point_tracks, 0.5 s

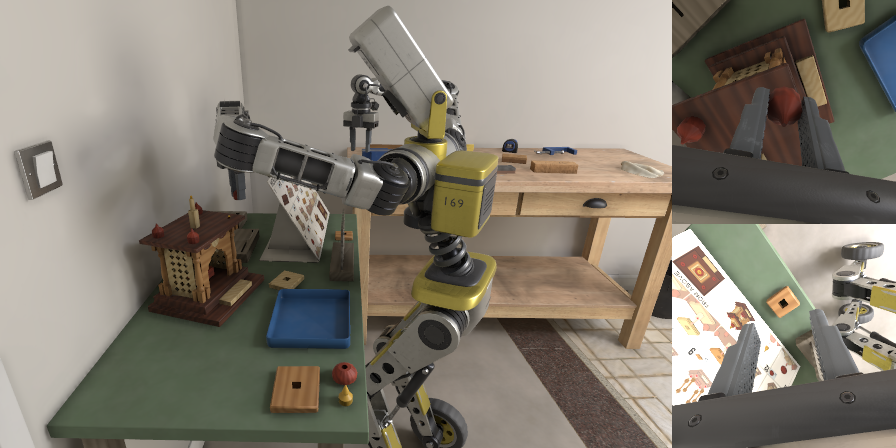R 84 -263 1463, 0 92 39, 92 15 -37, 42. L -261 -82 1132, 0 92 39, 62 31 -73, 25. Base. Camera 633, 0 -92 -39
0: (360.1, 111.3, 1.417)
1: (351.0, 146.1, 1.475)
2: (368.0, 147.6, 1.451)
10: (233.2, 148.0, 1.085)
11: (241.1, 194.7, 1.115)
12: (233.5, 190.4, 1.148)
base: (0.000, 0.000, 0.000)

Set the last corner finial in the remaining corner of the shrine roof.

0: (360.1, 111.3, 1.417)
1: (351.0, 146.1, 1.475)
2: (368.0, 147.6, 1.452)
10: (221.5, 147.9, 1.074)
11: (232.6, 193.0, 1.119)
12: (219.8, 192.5, 1.123)
